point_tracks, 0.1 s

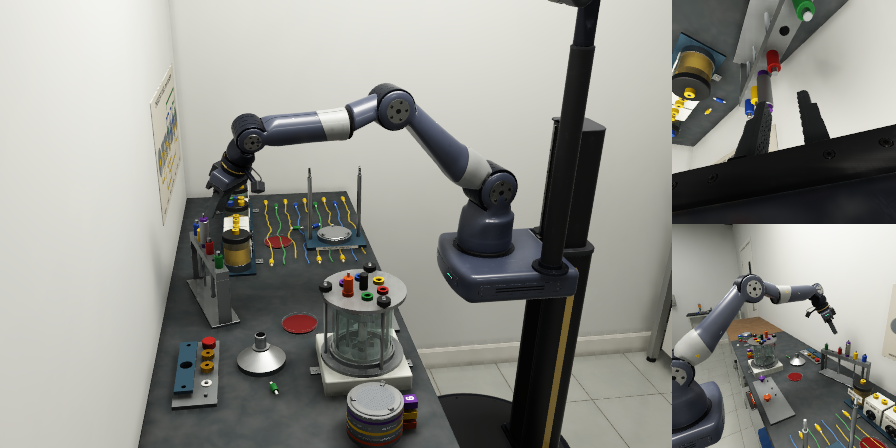R -287 -35 1562, -43 74 52, -40 36 -84, 30. Base. Camera 1713, 0 -92 -39
0: (232.1, 168.8, 1.500)
1: (220.5, 204.7, 1.583)
2: (209.1, 211.8, 1.541)
base: (0.000, 0.000, 0.000)

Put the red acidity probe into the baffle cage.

0: (223.7, 177.0, 1.526)
1: (213.3, 210.9, 1.612)
2: (200.7, 217.8, 1.571)
